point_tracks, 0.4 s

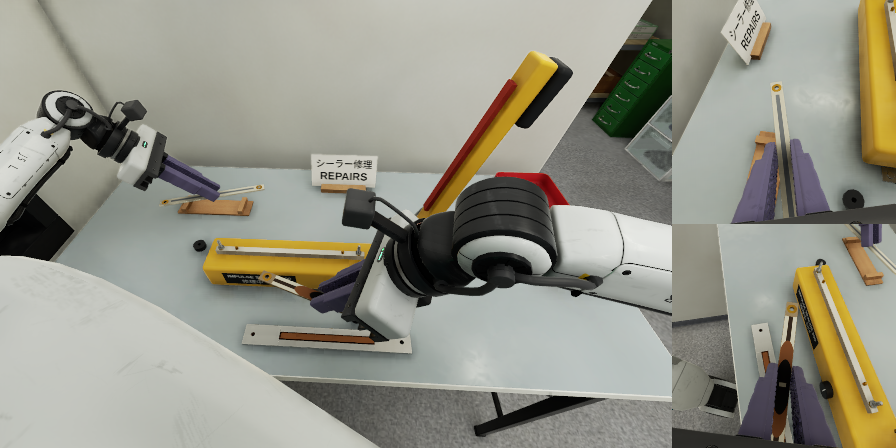R -15 102 408, -52 38 77, 39 -69 61, 16. L -275 -73 640, 62 39 68, 25 73 -64, 16. Base. Head 29 48. Camera 522, 0 -66 -75
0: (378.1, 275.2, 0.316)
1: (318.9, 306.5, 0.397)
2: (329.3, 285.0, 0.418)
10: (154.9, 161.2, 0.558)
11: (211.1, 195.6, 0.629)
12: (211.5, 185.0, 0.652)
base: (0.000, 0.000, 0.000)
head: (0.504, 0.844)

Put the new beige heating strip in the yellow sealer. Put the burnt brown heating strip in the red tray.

0: (465.8, 313.2, 0.288)
1: (388.6, 320.9, 0.385)
2: (396.2, 309.8, 0.395)
10: (173.2, 163.3, 0.492)
11: (233.9, 199.1, 0.566)
12: (233.9, 192.4, 0.579)
head: (0.503, 0.844)
